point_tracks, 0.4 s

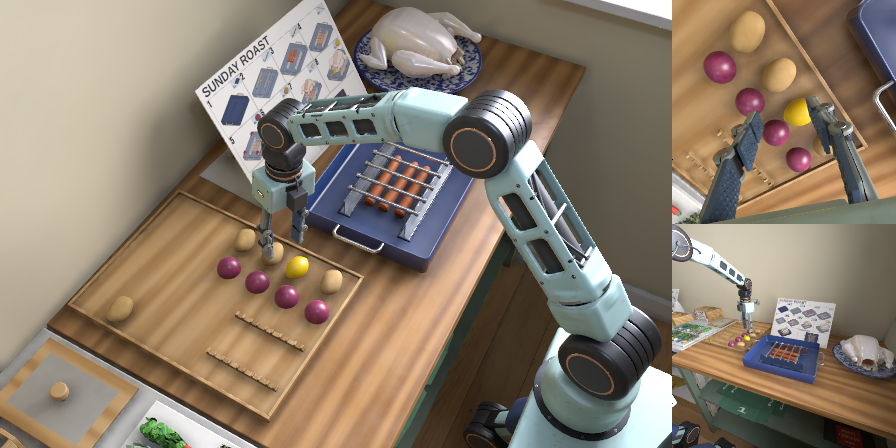R -101 30 1320, -7 67 74, 79 -42 46, 56. Base. Camera 1148, 0 -63 -78
0: (282.4, 194.5, 1.232)
1: (264.9, 247.8, 1.303)
2: (297.7, 230.6, 1.338)
base: (0.000, 0.000, 0.000)

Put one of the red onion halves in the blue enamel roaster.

0: (257.7, 212.9, 1.220)
1: (237.7, 264.5, 1.291)
2: (274.7, 249.5, 1.325)
